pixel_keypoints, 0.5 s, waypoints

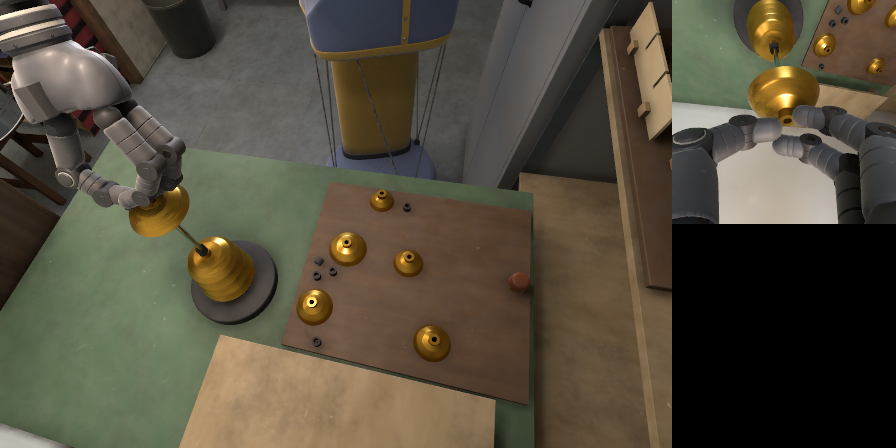R -238 -28 448, 23 79 56, 97 -12 -23, 0, tips 0 -13 160, 15 17 162, -15 0 157. Base. Camera 1624, -10 -47 -88

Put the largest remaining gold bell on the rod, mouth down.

R297406698335517671350515671t500512492i500484492m500498498 B500500500
